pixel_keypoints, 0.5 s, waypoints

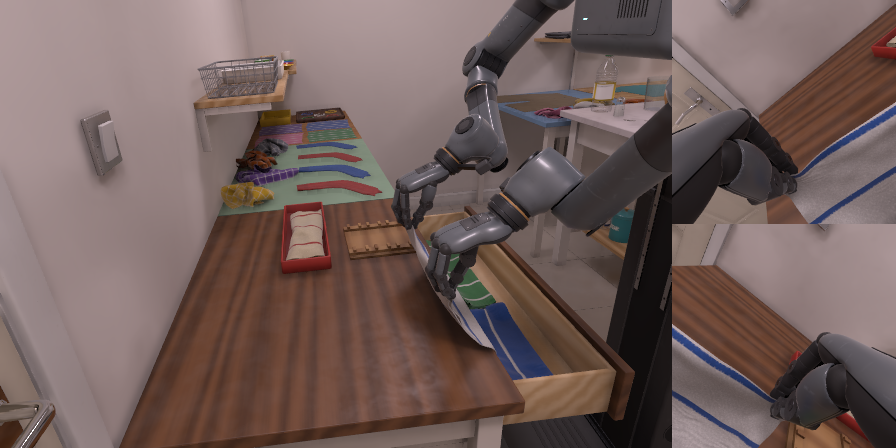R 160 -5 946, -11 91 39, -99 -7 -11, 0, tips 15 37 125, 24 51 125, 6 53 126, -13 47 121. L 180 97 713, -10 91 39, 99 6 12, 0, tips 15 -39 124, 24 -52 125, 6 -51 125, -13 -48 121. Base. Camera 1325, -8 -91 -41

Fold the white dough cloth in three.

R580420501574500501565499501t504531486i499484493m500488493r500500500 L619492504610592503599591504t505469486i499519492m500509495r499500500 B500500500
